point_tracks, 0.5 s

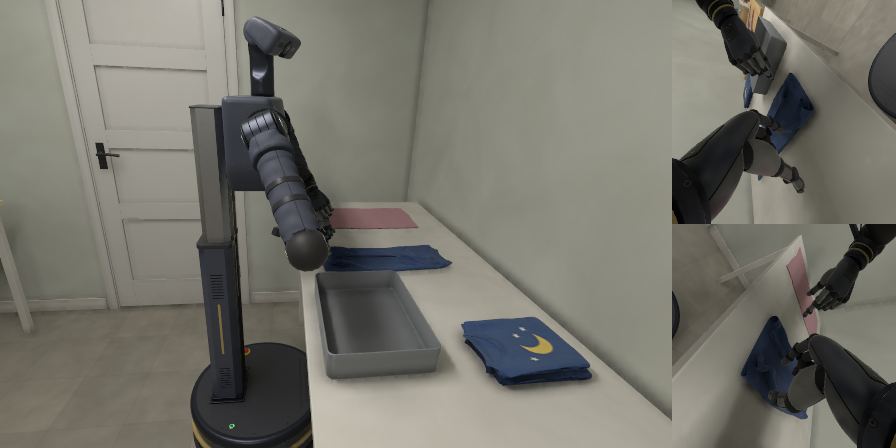R -28 87 1220, 51 80 32, -4 -35 94, 28, tips 15 17 125, 15 76 126, 6 43 74, -10 40 66, -21 39 60. L -41 -6 1442, 45 79 41, -21 -35 91, 56, tips 16 1 125, 15 -96 126, 6 -44 74, -10 -40 67, -21 -39 60. Base. Camera 592, 4 -94 -35
0: (308.2, 220.5, 1.182)
1: (326.9, 251.2, 1.198)
2: (326.7, 245.4, 1.243)
3: (0.015, 0.017, 0.125)
4: (0.015, 0.076, 0.126)
5: (0.006, 0.043, 0.074)
6: (-0.010, 0.040, 0.066)
7: (-0.021, 0.039, 0.060)
10: (310.8, 197.4, 1.393)
11: (323.3, 218.5, 1.476)
12: (326.7, 224.9, 1.407)
13: (0.016, 0.001, 0.125)
14: (0.015, -0.096, 0.126)
15: (0.006, -0.044, 0.074)
16: (-0.010, -0.040, 0.067)
17: (-0.021, -0.039, 0.060)
base: (0.000, 0.000, 0.000)

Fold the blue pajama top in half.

0: (308.2, 220.5, 1.182)
1: (326.9, 251.2, 1.198)
2: (326.7, 245.5, 1.242)
3: (0.015, 0.017, 0.124)
5: (0.006, 0.043, 0.075)
7: (-0.021, 0.039, 0.059)
10: (309.7, 199.4, 1.377)
11: (323.1, 221.2, 1.450)
12: (325.6, 225.9, 1.401)
13: (0.015, -0.014, 0.124)
14: (0.015, -0.080, 0.125)
